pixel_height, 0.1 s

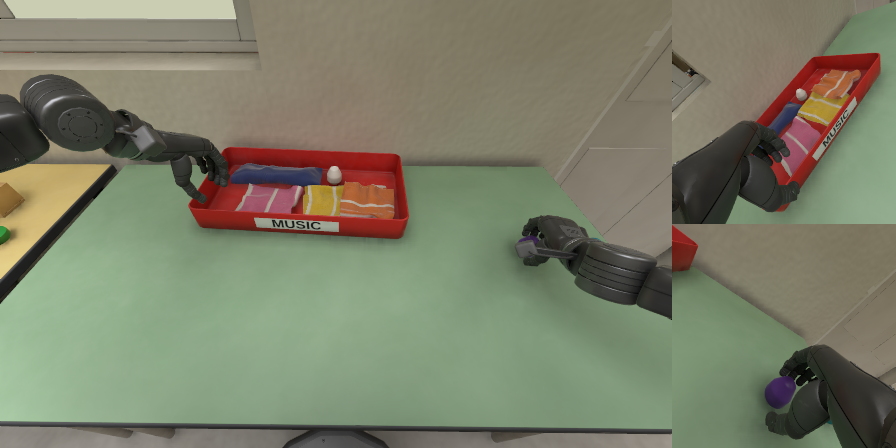R 427 478 373, 11 94 32, 28 -34 90, 52, tips 15 13 124, 21 81 125, 4 81 126, -12 81 122, -27 85 109. L -239 338 406, 8 100 2, -47 5 -88, 35, tips 15 -22 124, 21 -72 125, 4 -72 125, -13 -73 122, -27 -75 109. Base. Head 0 40. Camera 515, 0 73 68, 100 0 0

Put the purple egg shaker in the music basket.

R528246037500500500496t500503500i500498500m500498500r500499500l500498499 L210187177500500500501t500500500i500500500m500500500r500500500l500500500
